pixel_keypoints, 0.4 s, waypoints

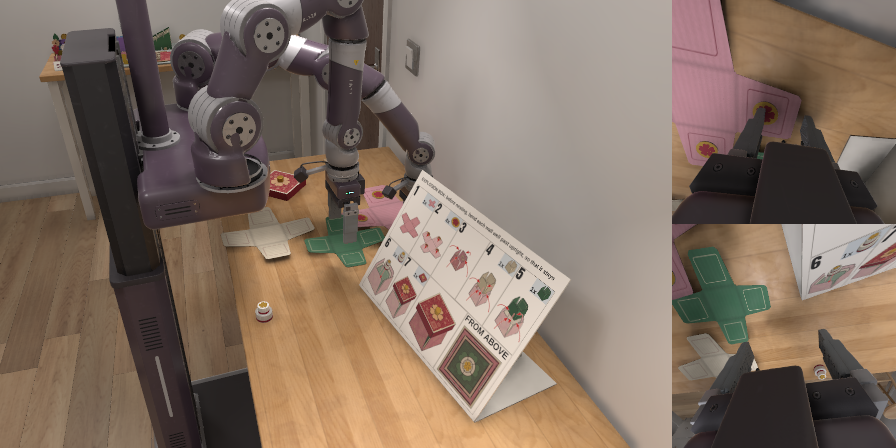R 14 2 1261, 0 84 54, 31 51 -80, 94. L 200 10 1462, 0 84 55, 36 51 -78, 52. Base. Camera 835, -1 -84 -55

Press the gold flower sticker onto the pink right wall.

R505428500 L580454505583525504570503504 B500500500
